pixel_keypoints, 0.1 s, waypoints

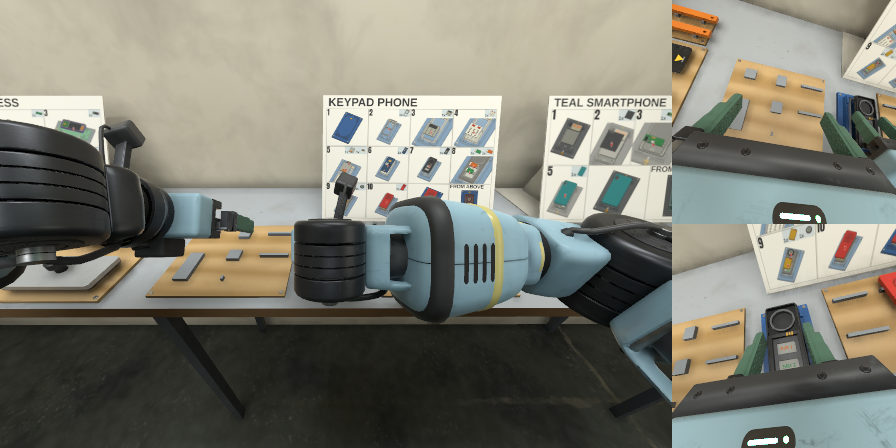R -6 29 426, 0 -1 100, 100 0 0, 52. L -200 4 355, 0 11 99, 100 -1 0, 110. Base. Head 0 35. Camera 317, 0 -82 -58

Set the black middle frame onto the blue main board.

R496540518479527513514527513 L311485501 B500500500 E499500
